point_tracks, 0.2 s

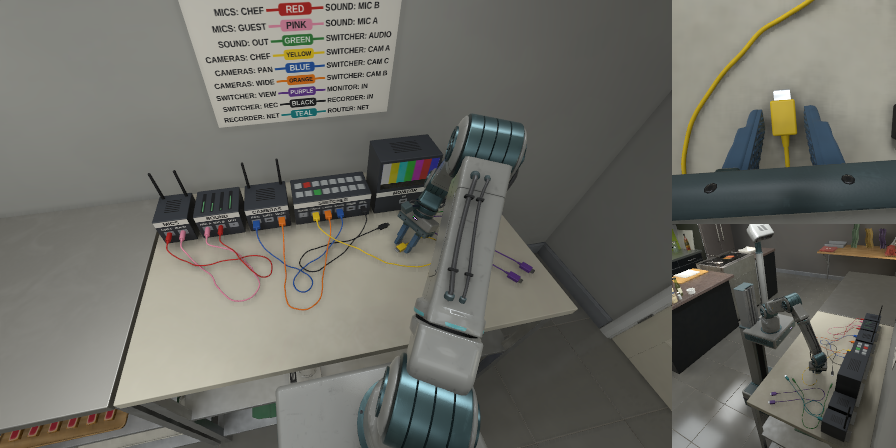R 210 65 917, -34 79 51, -57 -60 56, 34. Base. Camera 737, 0 -67 -74
0: (421.0, 212.7, 0.857)
1: (408.3, 249.5, 0.902)
2: (396.3, 238.4, 0.932)
base: (0.000, 0.000, 0.000)

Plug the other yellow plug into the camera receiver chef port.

0: (420.9, 212.7, 0.857)
1: (404.4, 245.9, 0.912)
2: (399.9, 241.8, 0.923)
